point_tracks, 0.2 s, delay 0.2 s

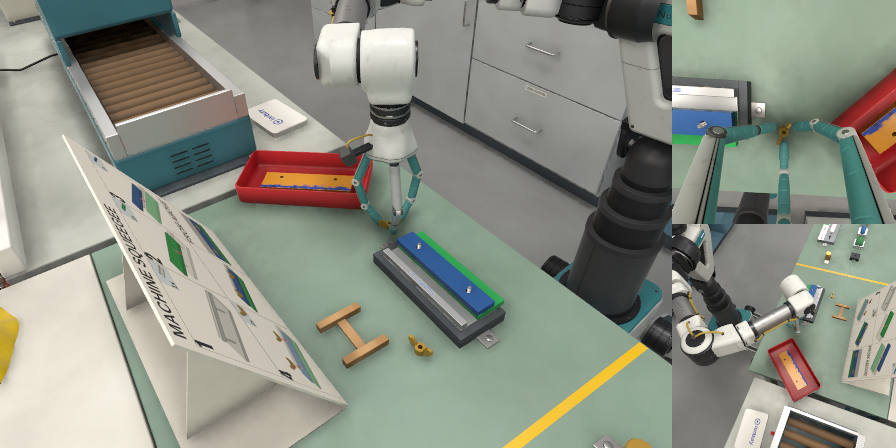R 96 -5 854, 8 75 65, -9 -65 76, 29, tips 0 -20 199, 18 10 200, -18 11 200. Camera 1427, -7 -75 -66
0: (389.3, 162.9, 0.775)
1: (392.1, 229.1, 0.835)
2: (387.2, 211.2, 0.872)
3: (0.000, -0.020, 0.199)
4: (0.018, 0.010, 0.200)
5: (-0.018, 0.011, 0.200)

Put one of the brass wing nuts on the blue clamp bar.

0: (389.1, 164.5, 0.777)
1: (391.2, 228.2, 0.842)
2: (387.5, 214.8, 0.869)
3: (0.000, -0.015, 0.199)
4: (0.012, 0.007, 0.200)
5: (-0.012, 0.007, 0.200)
